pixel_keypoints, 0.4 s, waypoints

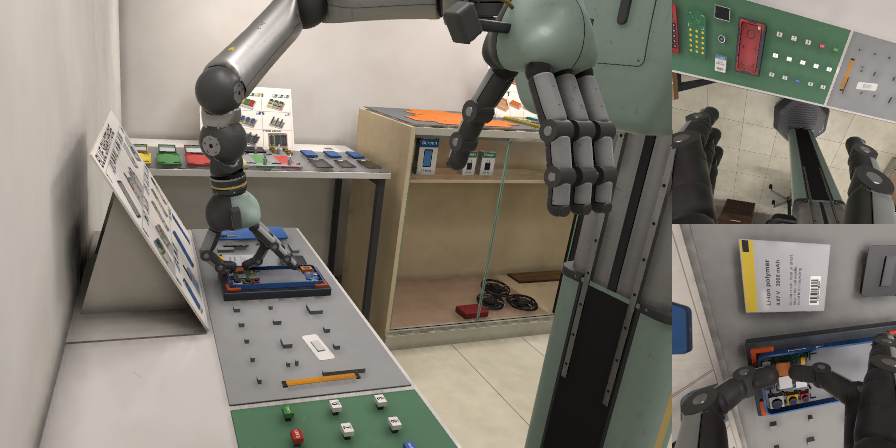R -170 81 995, 5 93 38, 95 -16 26, 8, tips 0 -14 129, 23 92 138, 0 12 131, -23 92 138. L 154 -46 491, -9 95 30, -44 -31 84, 126, tips 0 76 145, 23 -74 147, 0 -74 147, -23 -74 147. Base. Camera 1282, 9 -95 -30

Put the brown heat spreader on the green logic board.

R396472500394570499414565501t500496500i500500500m500502500r500500500 L701205500622395500742453500 B500500500
